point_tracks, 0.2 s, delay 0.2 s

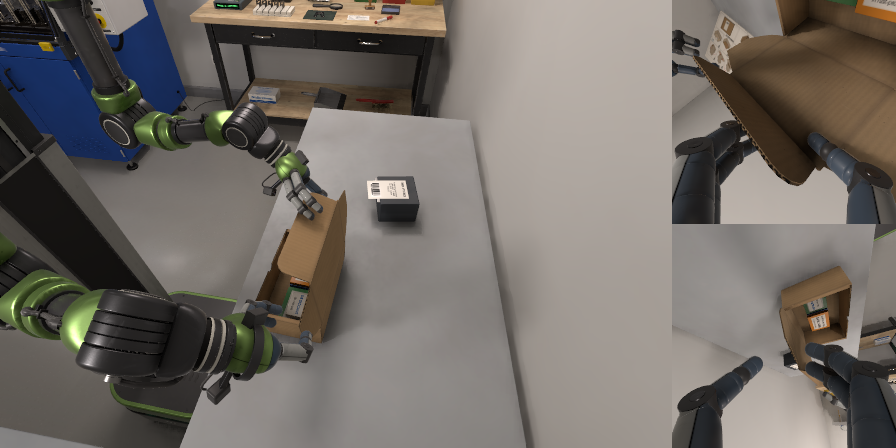R -75 161 535, 34 10 94, -85 -41 35, 46, tips 0 -32 146, 12 31 146, -12 31 146. L -32 -30 720, 57 78 -26, 43 -2 90, 52, tips 0 35 146, 12 -36 147, -12 -33 147. Base. Camera 753, 0 -66 -75
0: (241.1, 343.7, 0.422)
1: (303.8, 336.9, 0.523)
2: (270.4, 315.4, 0.546)
3: (0.000, -0.032, 0.146)
4: (0.012, 0.031, 0.146)
5: (-0.012, 0.031, 0.146)
10: (289.6, 166.6, 0.751)
11: (327.8, 209.1, 0.753)
12: (311.5, 208.4, 0.688)
13: (0.000, 0.035, 0.146)
14: (0.012, -0.036, 0.147)
15: (-0.012, -0.033, 0.147)
base: (0.000, 0.000, 0.000)

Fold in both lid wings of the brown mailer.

0: (241.1, 343.4, 0.422)
1: (303.7, 336.6, 0.523)
2: (270.5, 315.3, 0.546)
3: (0.000, -0.032, 0.145)
10: (300.0, 158.8, 0.750)
11: (328.1, 208.2, 0.749)
12: (320.3, 199.6, 0.683)
13: (0.000, 0.035, 0.145)
14: (0.012, -0.030, 0.146)
15: (-0.012, -0.032, 0.147)
